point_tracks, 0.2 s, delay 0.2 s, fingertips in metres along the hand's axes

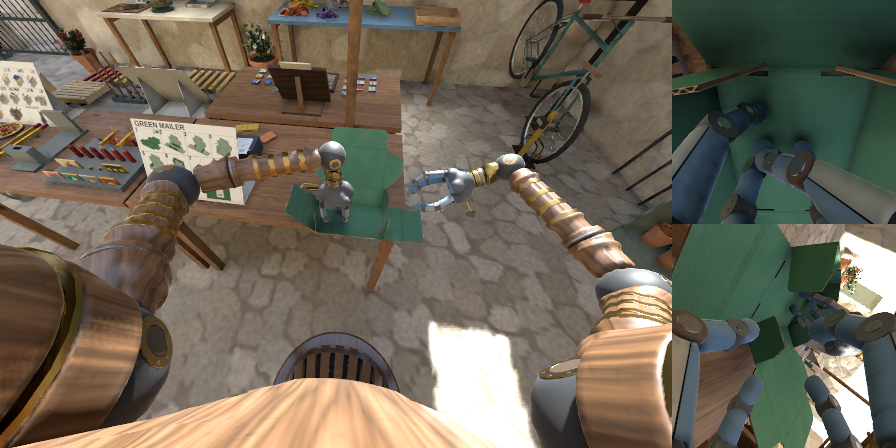R 295 -94 814, -87 30 39, -48 -69 -54, 74, tips 0 -47 179, 47 0 179, 0 47 179, -47 0 179. L 5 -33 881, 6 58 81, -61 -62 49, 0, tips 0 -26 162, 34 -5 187, -1 -33 189, -32 -4 189. Base. Camera 1540, 0 -56 -83
0: (451.7, 185.1, 0.767)
1: (419.8, 206.5, 0.839)
2: (412.5, 186.9, 0.788)
3 thumb: (0.000, -0.047, 0.179)
4 index: (0.047, 0.000, 0.179)
5 middle: (0.000, 0.047, 0.179)
6 ring: (-0.047, 0.000, 0.179)
10: (334.4, 193.7, 0.784)
11: (334.6, 213.2, 0.886)
12: (337.7, 216.2, 0.877)
13 thumb: (0.000, -0.026, 0.162)
14 index: (0.034, -0.005, 0.187)
15 middle: (-0.001, -0.033, 0.189)
16 ring: (-0.032, -0.004, 0.189)
base: (0.000, 0.000, 0.000)

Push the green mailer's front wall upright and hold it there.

0: (455.8, 180.9, 0.794)
1: (421.5, 199.6, 0.838)
2: (420.1, 176.1, 0.790)
4 index: (0.046, 0.000, 0.179)
6 ring: (-0.046, 0.000, 0.179)
10: (333.7, 196.0, 0.791)
11: (334.5, 214.7, 0.894)
12: (337.6, 217.8, 0.885)
13 thumb: (0.000, -0.030, 0.159)
14 index: (0.050, 0.000, 0.190)
15 middle: (-0.001, -0.032, 0.190)
